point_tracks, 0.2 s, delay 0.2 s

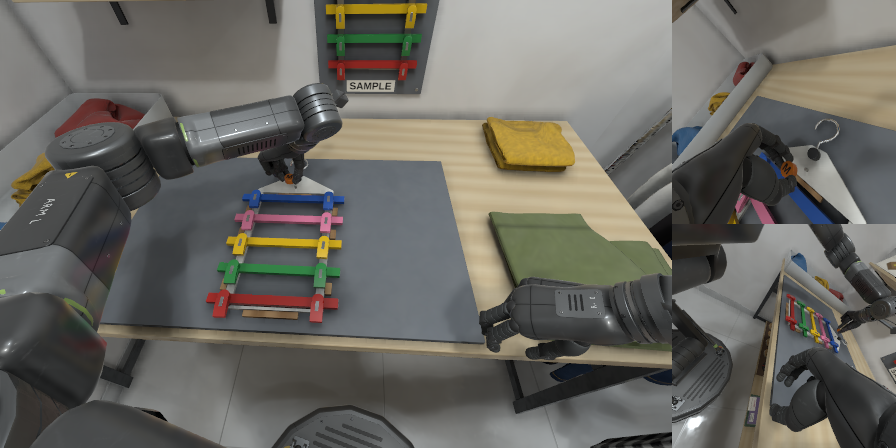R 244 166 407, 2 63 78, -93 -27 25, 32, tips 15 23 125, 24 70 126, 6 71 126, -10 40 66, -21 39 60. L -107 -110 686, 2 63 78, 85 40 -35, 16, tips 15 -30 124, 24 -61 126, 6 -61 125, -10 -42 56, -22 -42 51. Base. Head 18 47. Camera 531, -3 -63 -78
0: (564.4, 309.2, 0.314)
1: (535.0, 352.2, 0.400)
2: (493.7, 337.8, 0.413)
3: (0.015, 0.023, 0.125)
4: (0.024, 0.070, 0.126)
5: (0.006, 0.071, 0.126)
6: (-0.010, 0.040, 0.066)
7: (-0.021, 0.039, 0.060)
10: (279.4, 129.5, 0.592)
11: (294.4, 177.9, 0.679)
12: (281.9, 172.5, 0.692)
13: (0.015, -0.030, 0.124)
14: (0.024, -0.061, 0.126)
15: (0.006, -0.061, 0.125)
16: (-0.010, -0.042, 0.056)
17: (-0.022, -0.042, 0.051)
base: (0.000, 0.000, 0.000)
head: (0.310, 0.813)

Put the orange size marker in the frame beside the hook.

0: (564.8, 310.0, 0.313)
1: (535.4, 352.8, 0.399)
2: (493.7, 338.3, 0.412)
10: (284.9, 130.3, 0.610)
11: (296.9, 176.0, 0.701)
12: (289.1, 173.4, 0.707)
13: (0.016, -0.047, 0.119)
14: (0.022, -0.051, 0.123)
15: (0.006, -0.053, 0.122)
16: (-0.011, -0.043, 0.055)
17: (-0.021, -0.041, 0.052)
head: (0.308, 0.813)
